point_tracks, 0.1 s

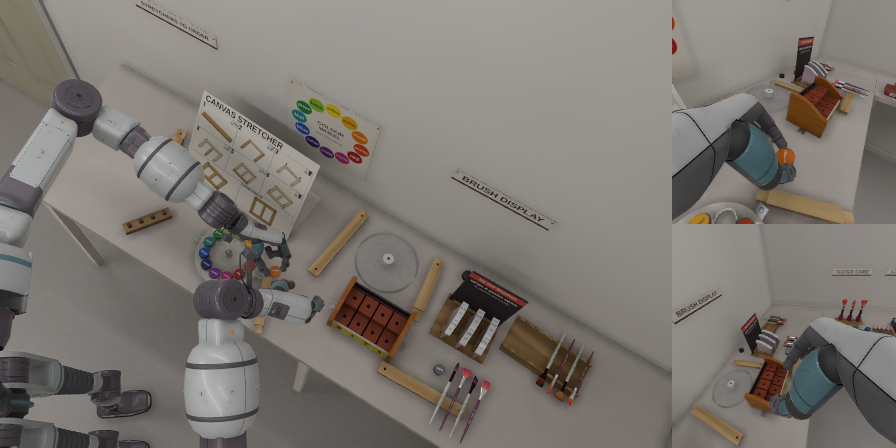R -77 162 1288, 18 -11 98, 87 48 -10, 30, tips 21 23 153, 21 93 155, 9 54 93. L -182 131 1629, 12 86 50, -94 26 -23, 14, tips 22 -34 153, 23 -83 154, 9 -55 83. Base. Camera 1682, 10 -42 -90
0: (288.7, 305.4, 1.170)
1: (292.7, 286.8, 1.290)
2: (311.3, 297.5, 1.285)
3: (0.021, 0.023, 0.153)
4: (0.021, 0.093, 0.155)
5: (0.009, 0.054, 0.093)
10: (266.1, 232.8, 1.570)
11: (267.9, 269.0, 1.625)
12: (279.0, 265.7, 1.633)
13: (0.022, -0.034, 0.153)
14: (0.023, -0.083, 0.154)
15: (0.009, -0.055, 0.083)
base: (0.000, 0.000, 0.000)

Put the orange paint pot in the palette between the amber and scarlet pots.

0: (288.7, 305.5, 1.171)
1: (292.7, 286.9, 1.290)
2: (311.3, 297.6, 1.285)
3: (0.021, 0.023, 0.154)
5: (0.008, 0.054, 0.093)
10: (264.8, 227.7, 1.587)
11: (266.4, 263.5, 1.642)
12: (273.0, 262.3, 1.646)
13: (0.022, -0.039, 0.153)
14: (0.024, -0.079, 0.154)
